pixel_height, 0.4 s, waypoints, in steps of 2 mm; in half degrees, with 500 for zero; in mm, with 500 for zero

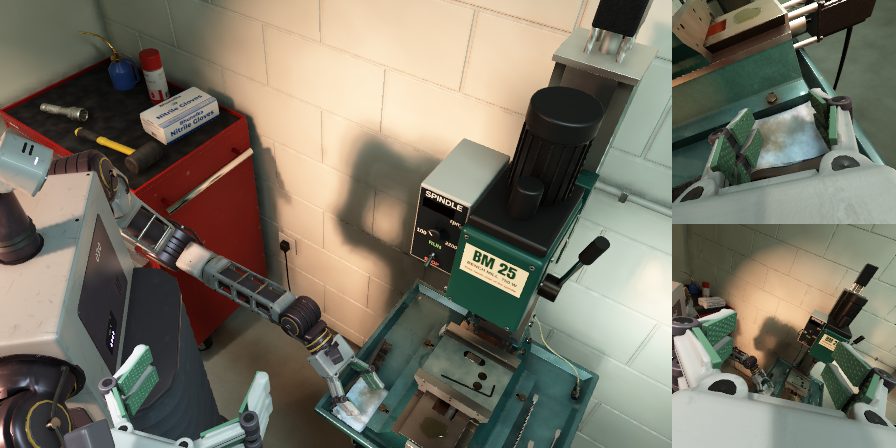R -124 482 266, 27 16 95, 96 -6 -26, 112. L 67 1153 584, 62 56 -54, -66 0 -75, 72. Camera 1992, 0 71 70, 100 -1 0

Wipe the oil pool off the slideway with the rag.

R205374755500500500500 L362398414
